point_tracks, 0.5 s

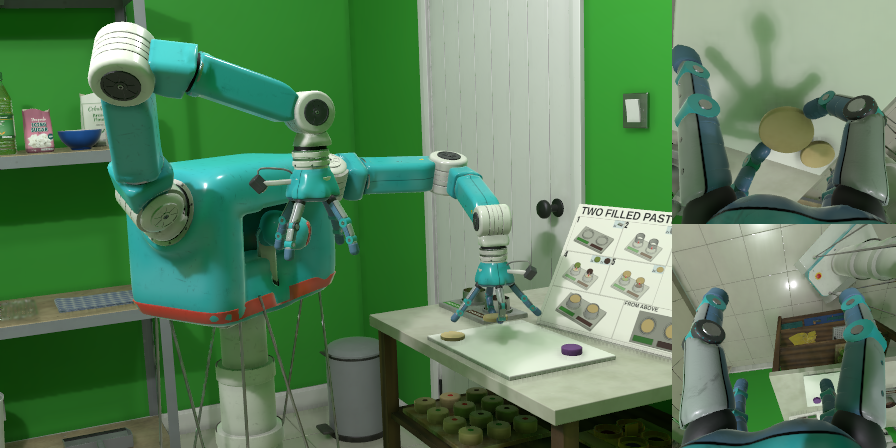R -33 35 1346, 5 99 15, 54 -15 83, 126, tips 0 -73 123, 72 0 123, 0 72 123, -72 0 123. L 346 205 1795, 6 99 10, 6 10 -99, 49, tips 0 33 114, 91 0 113, 0 -29 112, -91 0 113. Base. Camera 531, -5 -99 -14
0: (310.6, 170.6, 1.328)
1: (288.2, 252.7, 1.285)
2: (338.7, 237.2, 1.406)
3: (0.000, -0.073, 0.123)
4: (0.072, 0.000, 0.123)
5: (0.000, 0.072, 0.123)
6: (-0.072, 0.000, 0.123)
10: (492.9, 262.9, 1.783)
11: (499.3, 321.3, 1.761)
12: (491.4, 314.5, 1.829)
13: (0.000, 0.033, 0.114)
14: (0.091, 0.000, 0.113)
15: (0.000, -0.029, 0.112)
16: (-0.091, 0.000, 0.113)
base: (0.000, 0.000, 0.000)

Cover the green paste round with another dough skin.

0: (310.5, 170.5, 1.329)
1: (288.1, 252.6, 1.286)
2: (338.7, 237.1, 1.407)
10: (485.2, 249.1, 1.889)
11: (490.5, 303.9, 1.871)
12: (483.8, 298.0, 1.935)
13: (0.000, 0.031, 0.112)
14: (0.094, 0.000, 0.110)
15: (0.000, -0.027, 0.111)
16: (-0.093, 0.000, 0.111)
